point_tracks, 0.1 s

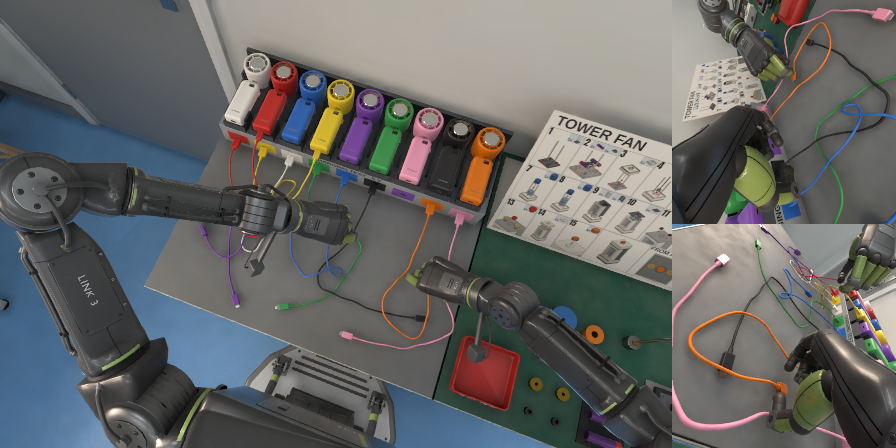R 195 130 937, -2 10 100, -92 -40 2, 18, tips 17 21 107, 17 66 108, 7 43 74, -10 40 66, -21 39 59. L -6 0 892, 16 -15 98, -94 -34 11, 15, tips 17 -26 107, 17 -68 108, 7 -43 74, -10 -40 66, -21 -39 60. Base. Camera 951, 1 -32 -95
0: (440.7, 286.2, 0.818)
1: (434.2, 287.1, 0.937)
2: (417.8, 280.0, 0.938)
3: (0.017, 0.021, 0.107)
4: (0.017, 0.066, 0.108)
5: (0.007, 0.043, 0.074)
6: (-0.010, 0.040, 0.066)
7: (-0.021, 0.039, 0.059)
10: (320.7, 233.1, 0.775)
11: (324.3, 220.3, 0.894)
12: (340.2, 226.0, 0.890)
13: (0.017, -0.026, 0.107)
14: (0.017, -0.068, 0.108)
15: (0.007, -0.043, 0.074)
16: (-0.010, -0.040, 0.066)
17: (-0.021, -0.039, 0.060)
base: (0.000, 0.000, 0.000)

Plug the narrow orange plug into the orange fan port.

0: (434.5, 287.4, 0.812)
1: (433.8, 287.7, 0.930)
2: (419.4, 281.5, 0.933)
3: (0.018, 0.028, 0.106)
10: (320.5, 233.0, 0.775)
11: (324.2, 220.2, 0.894)
12: (340.1, 225.9, 0.890)
13: (0.017, -0.025, 0.106)
17: (-0.021, -0.039, 0.059)
